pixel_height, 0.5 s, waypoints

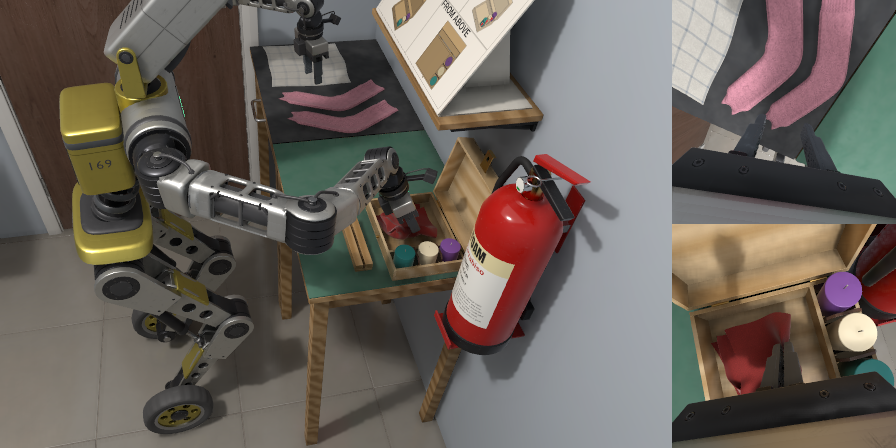R 238 947 916, 47 88 -2, 17 -11 -98, 3. L -13 849 1389, 8 100 4, 47 0 -88, 49. Base. Camera 991, 4 72 69, 100 -6 0

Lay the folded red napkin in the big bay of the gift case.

R413232031498501500503 L312073142 B500500500
